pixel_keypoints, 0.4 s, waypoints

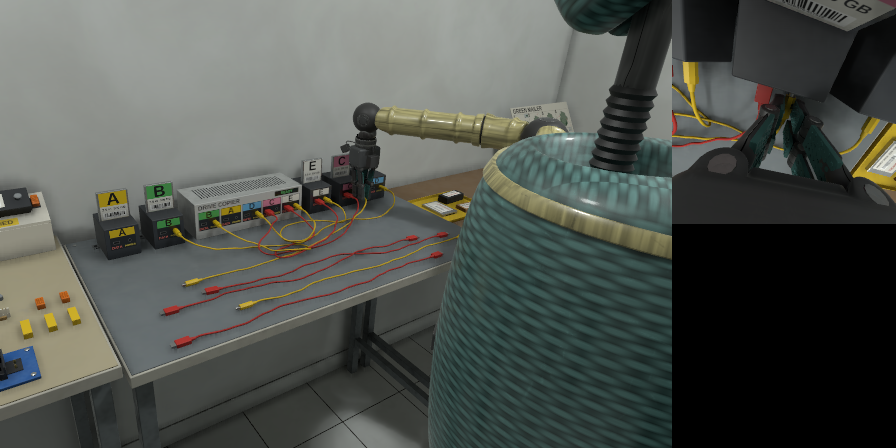R 78 -98 1539, -6 91 42, 81 -20 56, 11. Base. Camera 598, 6 -91 -41

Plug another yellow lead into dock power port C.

R525395504519451506525449502 B500500500
